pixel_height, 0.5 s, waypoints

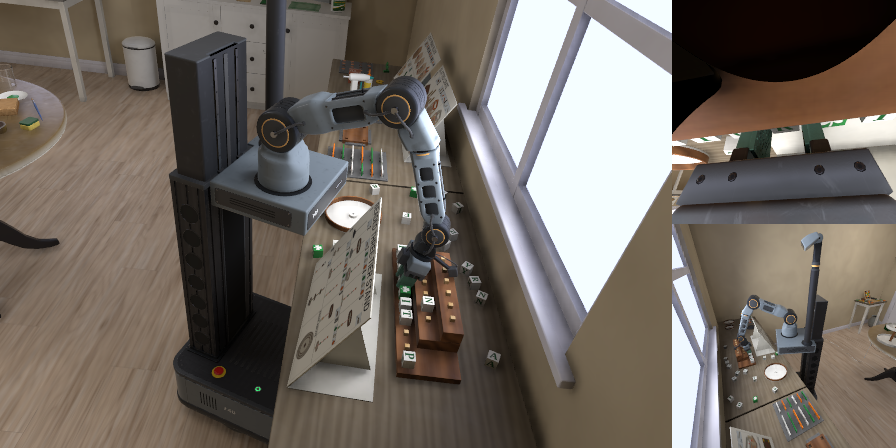R 277 918 996, -26 96 2, -7 0 -100, 32. Base. Camera 959, 6 60 80, 100 -10 0

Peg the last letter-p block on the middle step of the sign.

R407266084500504500511
